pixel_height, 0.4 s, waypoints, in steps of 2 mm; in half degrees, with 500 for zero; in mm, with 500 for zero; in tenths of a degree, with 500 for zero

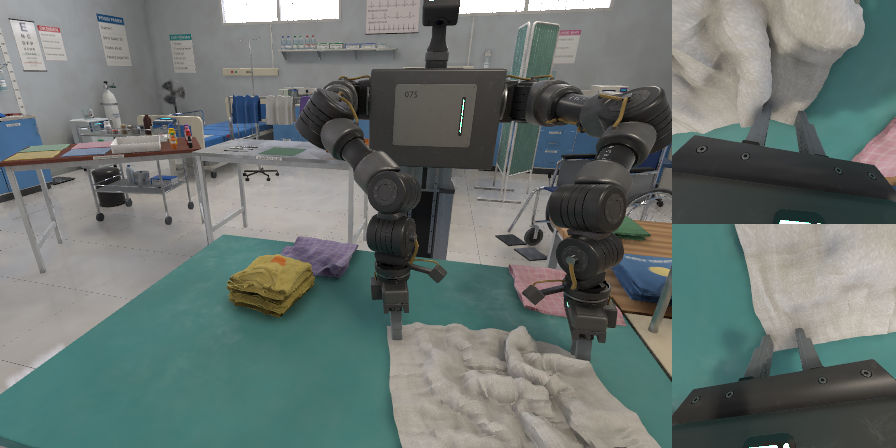R 123 483 635, 10 99 0, -8 1 -100, 33. L 446 483 547, 13 99 -6, 39 0 92, 34. Base. Camera 1277, 0 37 93, 100 0 0

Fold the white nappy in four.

R395327396500500500497 L578357396500500500495 B500500500
